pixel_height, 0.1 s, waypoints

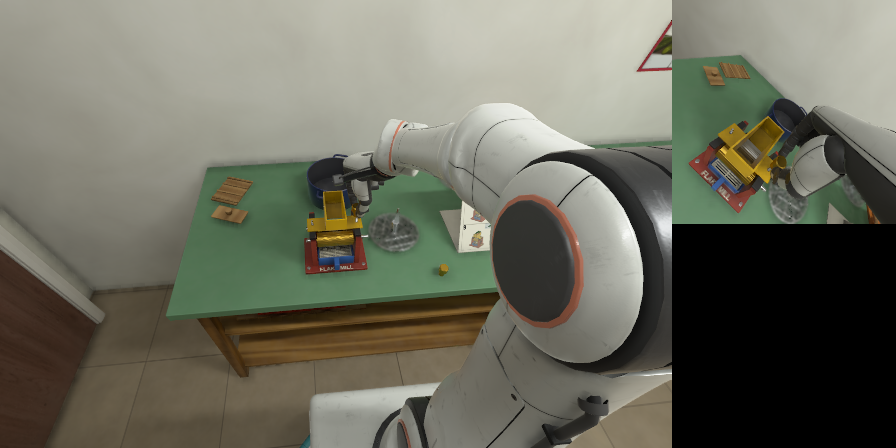R 55 573 577, 0 100 0, -30 1 95, 9, tips 23 46 176, 23 87 178, 9 64 89, -15 61 80, -31 59 72. Base. Head -5 48. Camera 767, 0 74 67, 100 0 0

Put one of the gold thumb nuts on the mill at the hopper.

R356206190500500500491t501513497i501488496m500499500r500500500l501499502 B500500500 E498500
